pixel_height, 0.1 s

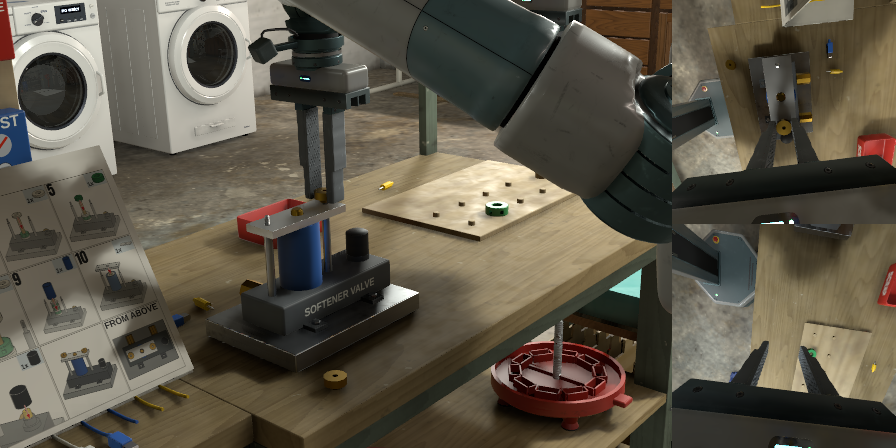R 288 299 1416, 0 100 0, -73 0 68, 56. L -31 357 1177, 0 100 0, -76 0 65, 27. Base. Camera 538, -1 32 95, 100 4 0

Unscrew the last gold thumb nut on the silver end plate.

R532099238500500500500 L323189181500495500473 B500500500
